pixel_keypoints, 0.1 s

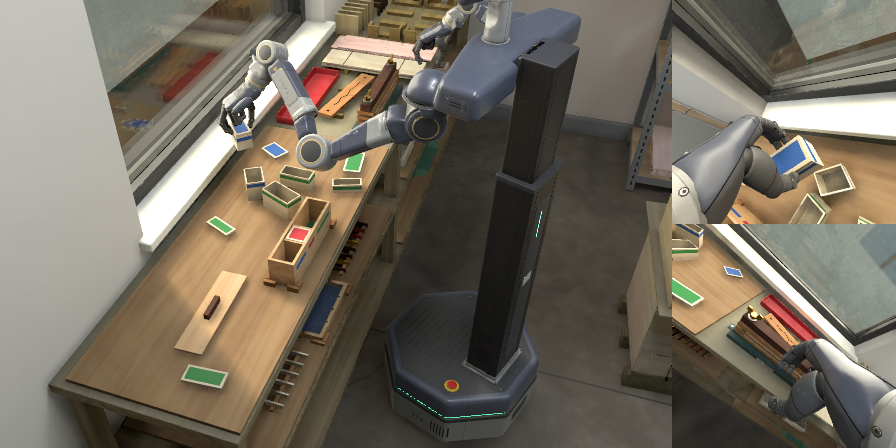R 314 -549 2332, 2 77 64, -97 -15 21, 43, tips 15 17 125, 23 76 125, 7 76 125, -10 41 66, -22 39 60. L -274 -278 1972, 3 75 66, 93 -27 26, 41, tips 16 -19 124, 24 -75 125, 6 -75 125, -10 -43 56, -22 -42 51. Base. Camera 2117, -2 -77 -64

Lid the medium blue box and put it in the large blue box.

R594205500600257501583254500t500501500i500500500m500500500r500500500l500500499 L402305510416356508400361513t501479496i499509498m500511497r500500500l500500500
